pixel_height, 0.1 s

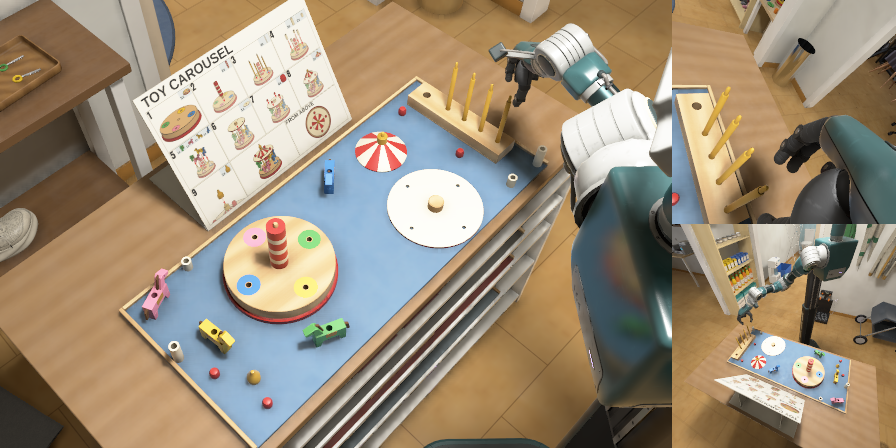R 355 992 999, -6 100 3, 3 -3 100, 48, tips 16 15 124, 24 78 125, 6 78 125, -10 40 66, -21 39 60. Base. Camera 1193, 1 83 56, 100 -1 0

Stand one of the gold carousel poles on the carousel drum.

R514089195500500500491t499506500i500494500m500494500r500500500l500500500 B500500500
